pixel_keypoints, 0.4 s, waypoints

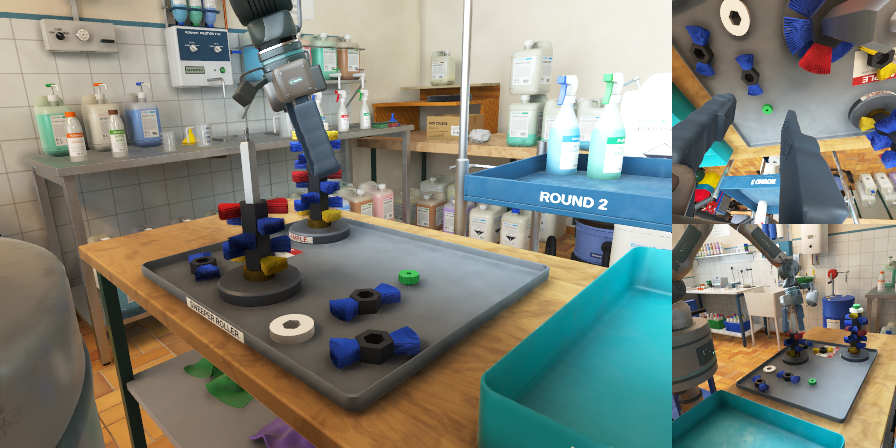R -24 -90 679, 32 89 32, -20 -27 94, 58. Camera 303, -4 -96 -28

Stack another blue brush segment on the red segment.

R519404444534542440512518442
